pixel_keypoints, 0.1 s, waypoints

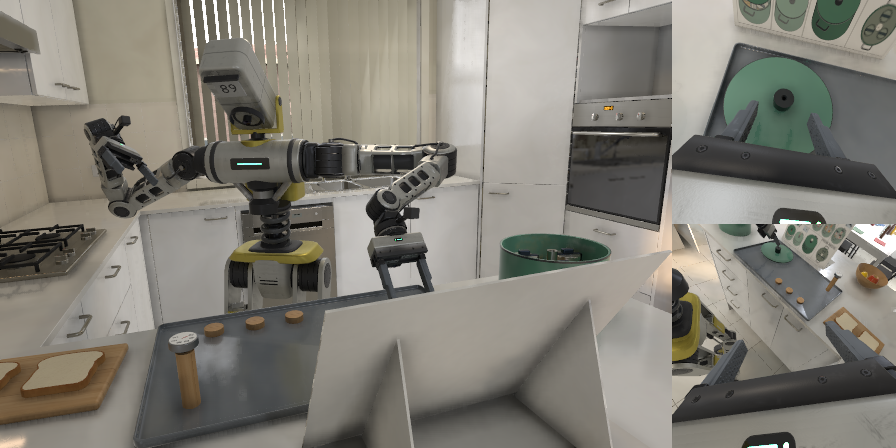R -527 -130 1170, 68 63 -37, -34 -17 -92, 110. L 148 134 874, 21 84 -51, -97 10 -24, 70. Base. Camera 430, -4 -97 -23

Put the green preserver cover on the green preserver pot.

L561546481 B500500500
